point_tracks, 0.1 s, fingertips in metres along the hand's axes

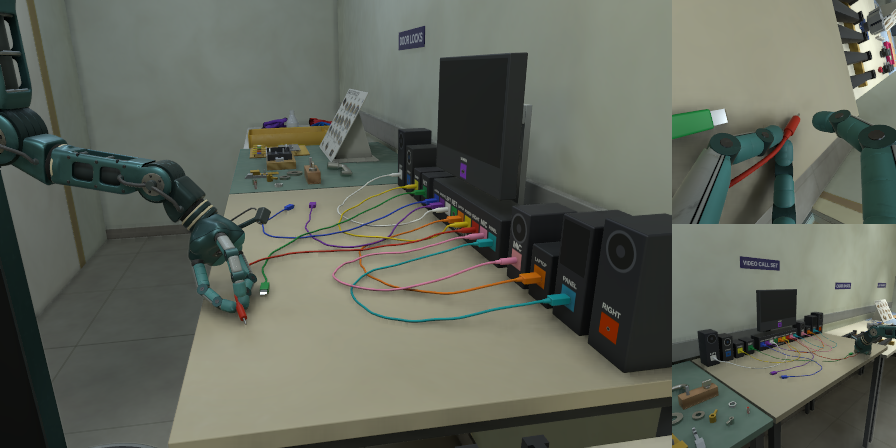R -156 120 765, 40 78 -48, -63 -15 -76, 23, tips 0 -11 153, 35 20 153, -7 4 152. Base. Camera 1210, -3 -95 -30
0: (213.5, 238.4, 0.823)
1: (245.4, 300.3, 0.782)
2: (223.8, 299.4, 0.749)
3 thumb: (0.000, -0.011, 0.153)
4 index: (0.035, 0.020, 0.153)
5 middle: (-0.007, 0.004, 0.152)
base: (0.000, 0.000, 0.000)

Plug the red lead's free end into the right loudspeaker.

0: (212.4, 243.6, 0.835)
1: (245.6, 300.4, 0.783)
2: (223.5, 298.3, 0.751)
3 thumb: (0.000, -0.010, 0.152)
